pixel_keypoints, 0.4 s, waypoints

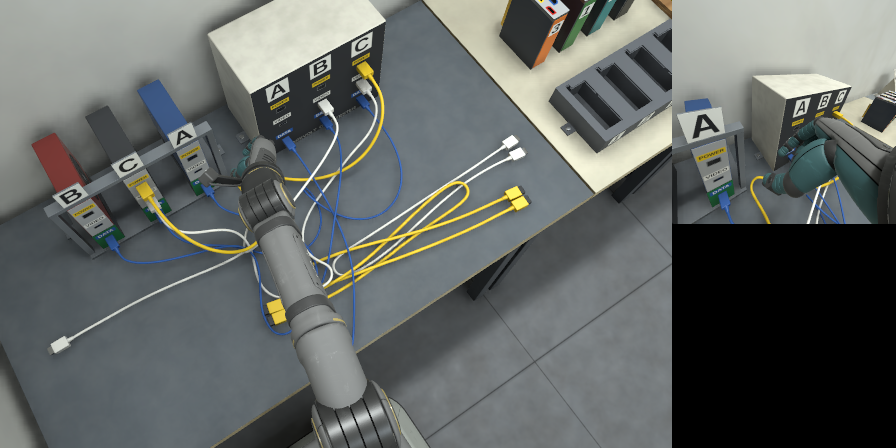R -157 -104 1049, -52 8 85, 42 -84 33, 17, tips 13 19 104, 13 60 105, 6 36 62. Base. Camera 1127, 0 -38 -92

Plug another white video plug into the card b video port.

R345467467312514458316487458t500500500i499500500m500500500 B500500500
